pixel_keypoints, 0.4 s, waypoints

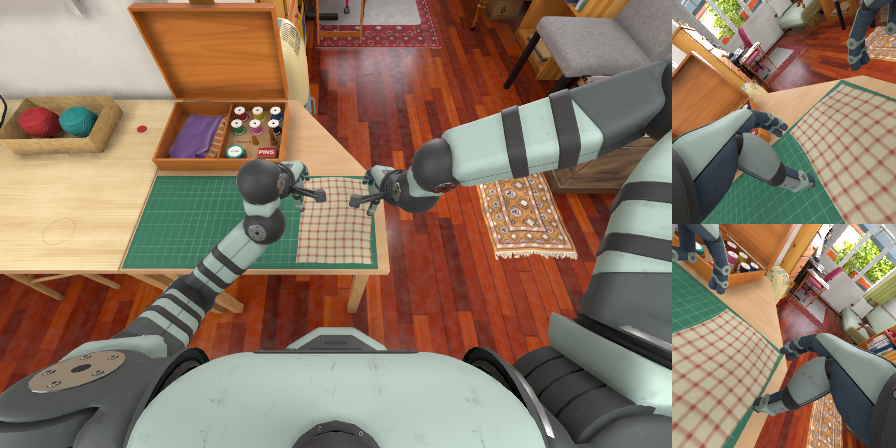R 76 -63 614, -21 43 88, 1 -90 44, 68, tips 13 -1 105, 20 80 105, 5 80 105, -9 34 55. L -76 -73 616, 15 45 88, -2 89 -45, 68, tips 12 1 105, 20 -80 105, 6 -79 105, -9 -33 56. Base. Head 0 62. Camera 1366, 0 -47 -88

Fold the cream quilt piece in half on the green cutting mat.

R547431579530497570528452562t499500500i500500500m500500500r500500500 L457425576468493568471450560t500499500i500500500m500500500r500500500 B500500500
